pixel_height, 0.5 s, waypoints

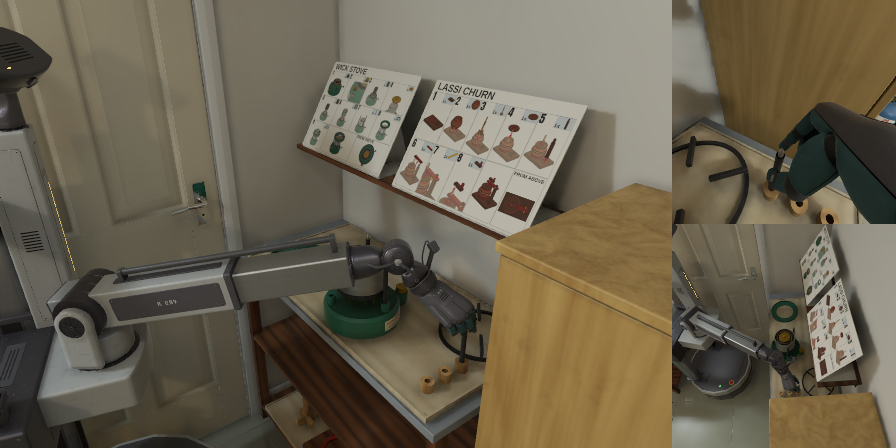R 273 698 915, 37 88 28, 63 -2 -77, 11, tips 15 26 122, 15 69 123, 7 36 87, -9 31 78, -18 32 70. Base. Camera 845, -1 43 90, 100 3 0

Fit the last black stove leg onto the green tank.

R464323146500500500489t500511500i500493499m500500500r500500499l500500501 B500500500
